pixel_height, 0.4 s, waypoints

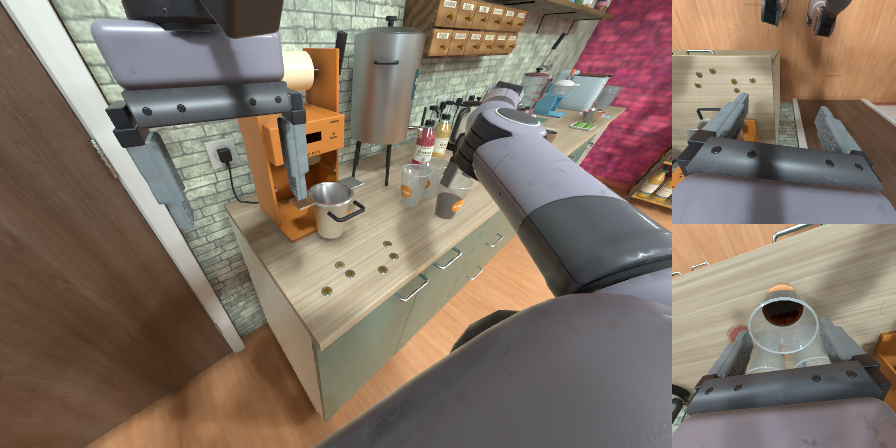R 353 300 594, -9 99 14, -84 0 -55, 94. L -87 113 184, 0 100 0, -89 0 -46, 94. Camera 435, 0 62 78, 100 0 0

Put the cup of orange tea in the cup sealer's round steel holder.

R455178129500500500497
